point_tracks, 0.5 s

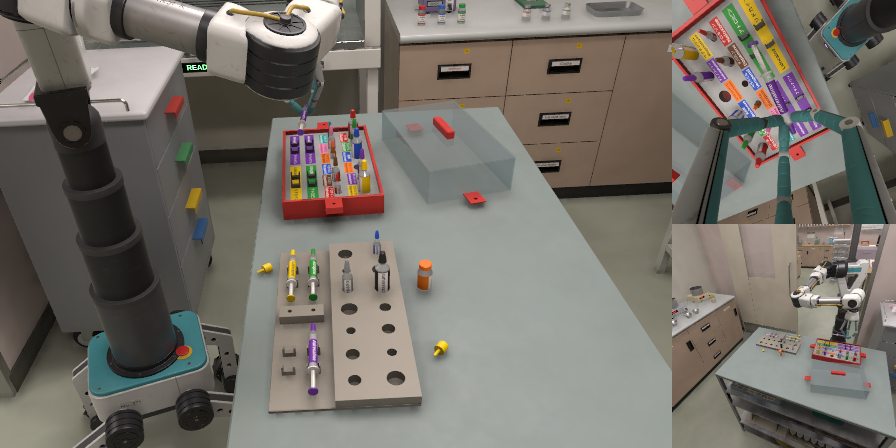R -59 -244 1218, 3 82 57, -55 -46 70, 6, tips 0 -7 198, 14 9 199, -5 3 198. Base. Camera 629, -4 -82 -57
0: (303.7, 50.8, 1.150)
1: (310.4, 109.3, 1.209)
2: (304.1, 105.3, 1.227)
3: (0.000, -0.007, 0.198)
4: (0.014, 0.009, 0.199)
5: (-0.005, 0.003, 0.198)
base: (0.000, 0.000, 0.000)

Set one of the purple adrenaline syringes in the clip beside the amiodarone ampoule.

0: (306.9, 69.2, 1.235)
1: (312.5, 122.4, 1.296)
2: (307.9, 119.4, 1.310)
3: (0.000, -0.002, 0.196)
4: (-0.005, 0.000, 0.192)
5: (0.011, 0.002, 0.193)
